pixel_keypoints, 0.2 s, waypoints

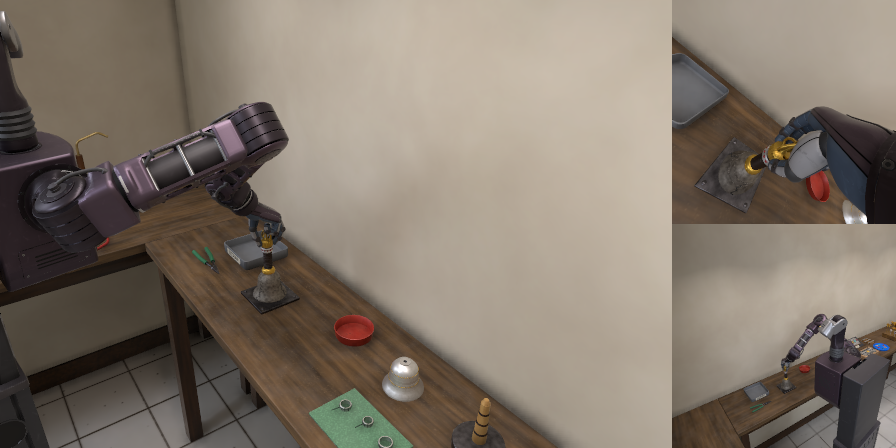R -167 40 1248, -1 89 45, 84 -24 49, 21, tips 13 24 104, 20 57 105, 5 58 105, -8 34 48, -18 33 44. Base. Camera 768, 1 -89 -46

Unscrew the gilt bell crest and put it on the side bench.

R428455500427528500434520500t502528488i498487496m500488495r500501499l500501499 B500500500
